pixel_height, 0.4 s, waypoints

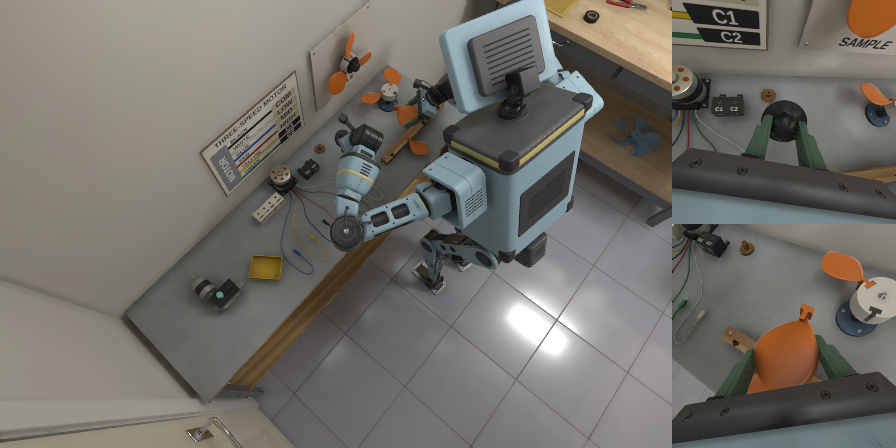R 230 1285 986, -61 80 1, 1 0 100, 75. L -10 1223 848, -36 76 54, 83 0 56, 32. Base. Camera 1406, -3 92 39, 100 3 0

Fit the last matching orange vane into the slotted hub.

R407097113500502501495 L344137183500501500468 B500500500
